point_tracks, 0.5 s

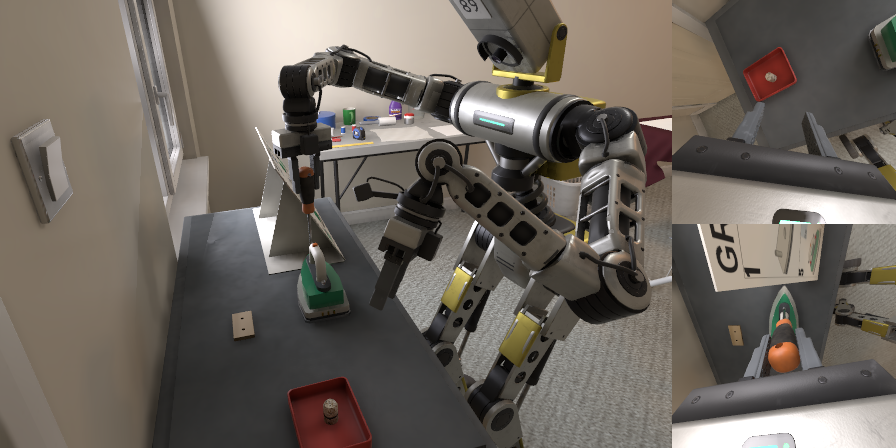R -63 -82 931, 5 90 43, 88 -24 41, 33. L 73 105 658, -33 92 24, 38 -10 92, 54. Base. Camera 574, -4 -90 -43
0: (300.4, 127.5, 0.880)
1: (293.6, 186.7, 0.921)
2: (316.2, 181.6, 0.942)
10: (413.6, 219.3, 0.629)
11: (390.3, 287.4, 0.692)
12: (376.6, 299.8, 0.624)
base: (0.000, 0.000, 0.000)

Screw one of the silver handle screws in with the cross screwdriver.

0: (299.7, 127.6, 0.877)
1: (303.7, 186.1, 0.919)
2: (304.4, 182.7, 0.938)
10: (413.6, 219.3, 0.629)
11: (390.3, 287.4, 0.692)
12: (376.7, 299.8, 0.624)
